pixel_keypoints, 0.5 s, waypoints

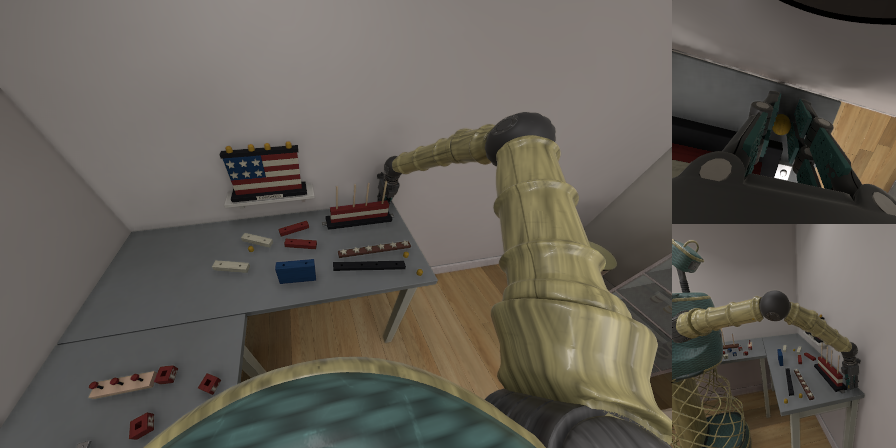R 236 -103 1118, -3 59 81, 98 -12 13, 20. Base. Head -12 44. Camera 726, 0 -72 -69

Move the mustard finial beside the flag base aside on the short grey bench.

R561435472553462476557462473 B500500499
